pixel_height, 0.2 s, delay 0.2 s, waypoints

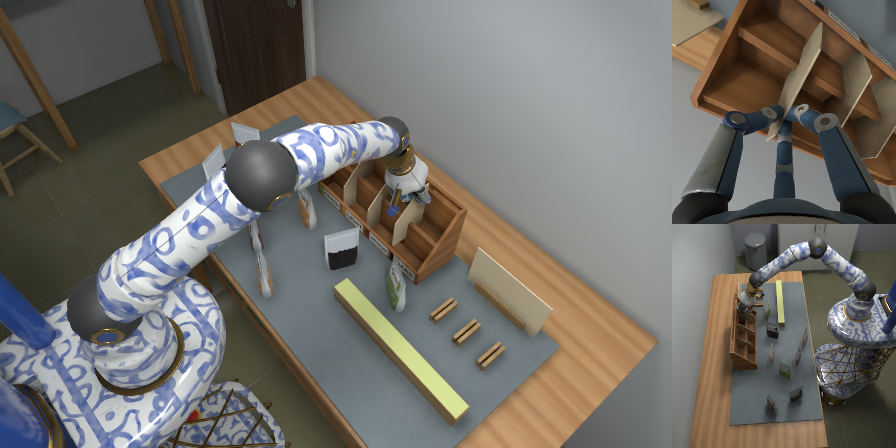R 176 878 759, 33 92 22, -62 3 79, 0, tips 0 -9 146, 5 4 146, -5 4 146. Base. Camera 1078, 0 79 61, 100 0 0

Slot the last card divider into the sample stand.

R415201179500499504527t500523485i472483475m525484477 B500501500
